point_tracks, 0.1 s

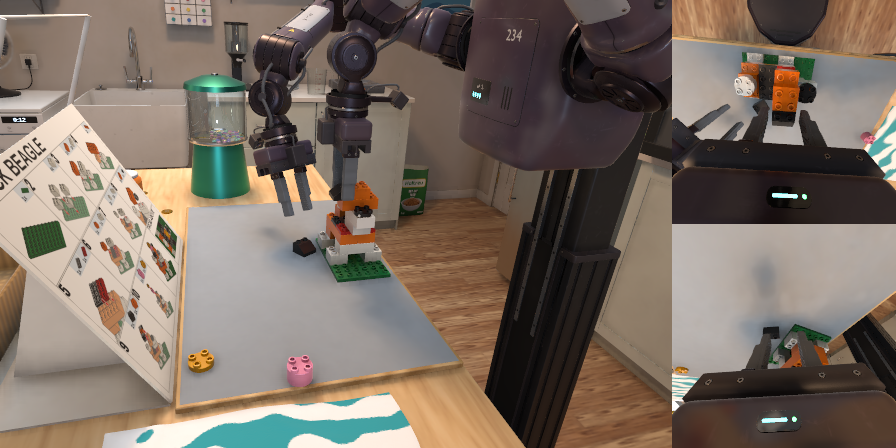R -74 -33 880, 23 96 15, 68 -27 68, 37. L 12 -61 765, -5 91 41, 27 40 -88, 44. Base. Camera 410, 5 -91 -41
0: (281.1, 144.6, 0.862)
1: (285.2, 209.7, 0.860)
2: (307.2, 202.5, 0.899)
10: (346.6, 114.2, 0.716)
11: (347.8, 193.1, 0.737)
12: (337.0, 180.2, 0.793)
base: (0.000, 0.000, 0.000)

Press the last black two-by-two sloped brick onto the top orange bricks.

0: (282.0, 144.6, 0.853)
1: (286.2, 210.5, 0.851)
2: (308.4, 203.2, 0.890)
10: (346.6, 108.1, 0.713)
11: (347.7, 187.5, 0.733)
12: (336.9, 175.0, 0.790)
